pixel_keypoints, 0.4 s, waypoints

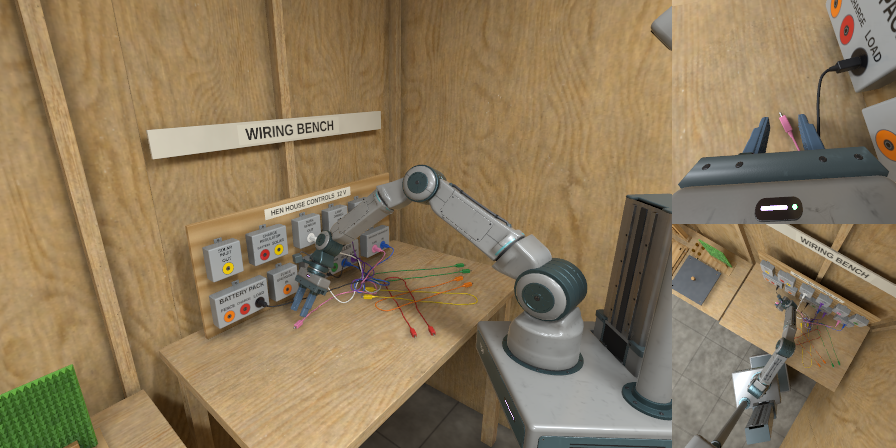R -113 265 1153, -41 91 -8, -62 -22 75, 41. Base. Camera 658, -5 -95 -31

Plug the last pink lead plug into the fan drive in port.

R479592515469651514458638512 B500500500
